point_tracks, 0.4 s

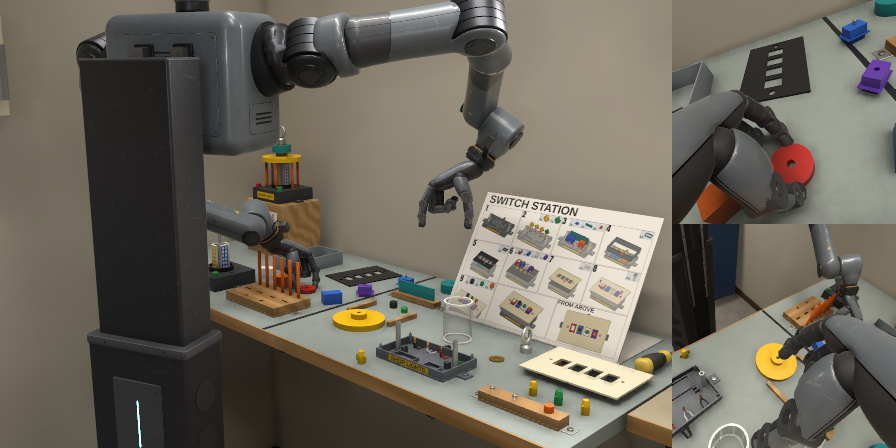R 227 -5 1587, -8 99 -10, -91 -3 42, 53, tips 17 -1 124, 28 94 125, 6 44 75, -13 40 66. L -79 155 1930, 23 97 -2, -61 12 -78, 22, tips 17 -20 123, 26 -75 124, 6 -44 72, -13 -41 64. Base. Camera 581, -1 -98 -21
0: (448.2, 163.5, 1.599)
1: (461.9, 221.0, 1.572)
2: (427.6, 220.0, 1.602)
3: (0.017, -0.001, 0.124)
4: (0.028, 0.094, 0.125)
5: (0.006, 0.044, 0.075)
6: (-0.013, 0.040, 0.066)
10: (292.8, 238.3, 1.933)
11: (298.2, 286.2, 1.913)
12: (309.1, 283.1, 1.946)
13: (0.017, -0.020, 0.123)
14: (0.026, -0.075, 0.124)
15: (0.006, -0.044, 0.072)
16: (-0.013, -0.041, 0.064)
base: (0.000, 0.000, 0.000)

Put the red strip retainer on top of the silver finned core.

0: (448.2, 163.5, 1.599)
1: (461.9, 221.0, 1.572)
2: (427.6, 220.0, 1.603)
10: (290.6, 220.0, 1.926)
11: (297.6, 267.4, 1.912)
12: (304.7, 265.6, 1.933)
13: (0.018, -0.032, 0.121)
14: (0.025, -0.062, 0.122)
15: (0.006, -0.044, 0.068)
16: (-0.013, -0.041, 0.060)
